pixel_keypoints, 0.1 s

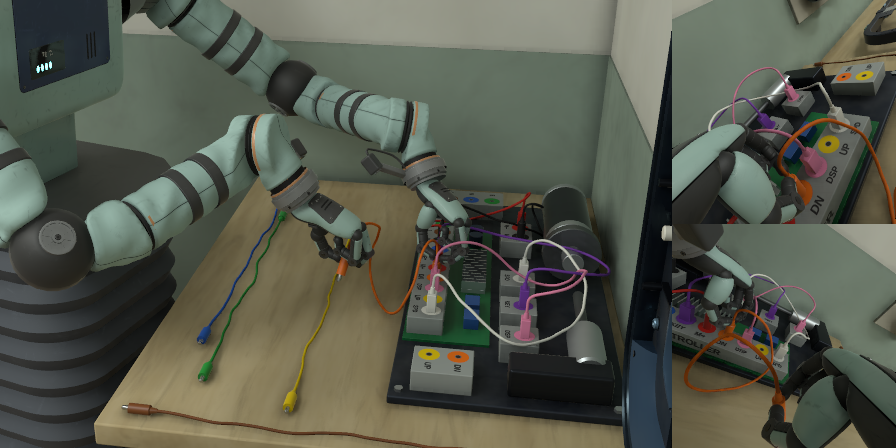R 14 55 1258, 10 80 60, 87 21 -44, 3, tips 15 27 91, 16 47 92, 5 38 53. L 143 55 1327, -15 97 19, -82 -23 53, 0, tips 15 -30 89, 16 -47 91, 5 -37 53. Base. Camera 1484, 1 -92 -40

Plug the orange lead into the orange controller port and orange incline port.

R499440490506546492518551493t502520488i504482486m500500500 L618410497594533498610539496t500502500i499497500m500500500 B500500500
